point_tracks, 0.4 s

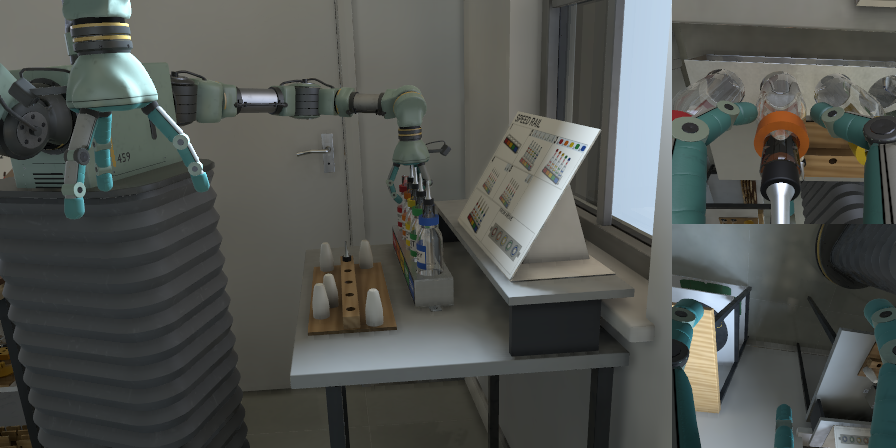R -239 -41 651, 7 96 27, 34 -28 90, 142, tips 0 -82 147, 71 41 147, -71 41 147. L 200 -71 1471, 8 96 25, 54 17 -82, 54, tips 0 35 147, 30 -18 147, -30 -17 146. Base. Camera 516, -7 -96 -27
0: (108.5, 80.2, 0.619)
1: (74.0, 204.8, 0.578)
2: (169.7, 173.3, 0.724)
3: (0.000, -0.082, 0.147)
4: (0.071, 0.041, 0.147)
5: (-0.071, 0.041, 0.147)
10: (409.8, 150.0, 1.441)
11: (421.3, 197.8, 1.441)
12: (402.9, 194.1, 1.502)
13: (0.000, 0.035, 0.147)
14: (0.030, -0.018, 0.147)
15: (-0.030, -0.017, 0.146)
base: (0.000, 0.000, 0.000)

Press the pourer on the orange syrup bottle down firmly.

0: (112.7, 79.5, 0.621)
1: (78.4, 203.5, 0.580)
2: (173.0, 172.7, 0.726)
10: (408.8, 134.0, 1.431)
11: (419.1, 182.3, 1.434)
12: (402.0, 179.0, 1.490)
13: (0.000, 0.031, 0.147)
14: (0.026, -0.015, 0.147)
15: (-0.027, -0.015, 0.146)
